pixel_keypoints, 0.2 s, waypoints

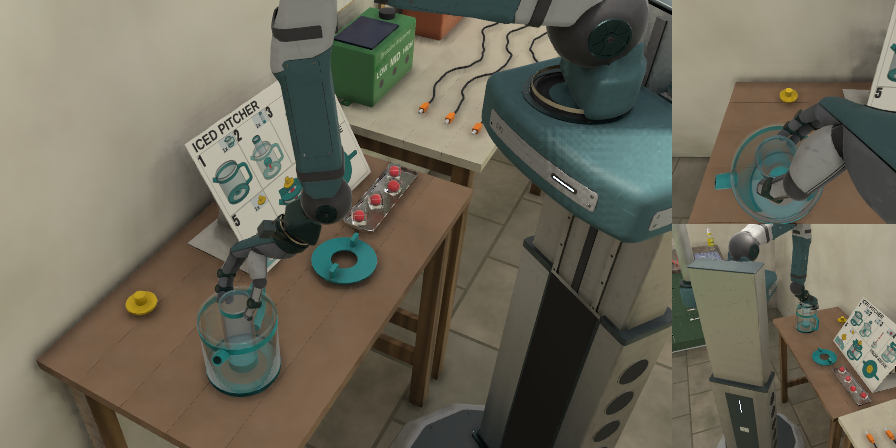R -159 126 1102, -30 95 10, -64 -28 72, 56, tips 14 11 124, 21 81 125, 4 82 125. Base. Camera 974, 0 -76 -65

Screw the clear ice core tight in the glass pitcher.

R394509477418626501380608496t501496500i500505500m500505500 B500500500
